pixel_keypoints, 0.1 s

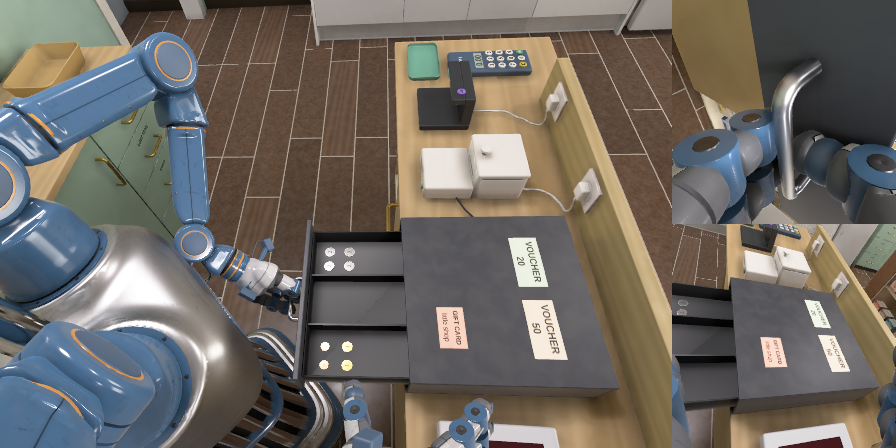R 82 202 433, 40 -51 76, 89 3 -45, 115, tips 0 -72 116, 15 70 117, -15 70 117. L -92 150 807, 78 53 33, 58 -41 -70, 0, tips 0 14 114, 15 -6 117, -15 -9 119. Camera 795, -8 -54 -84

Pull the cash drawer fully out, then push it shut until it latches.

R538905500 L399564501452606501447610501t500489493i500509494m500515490
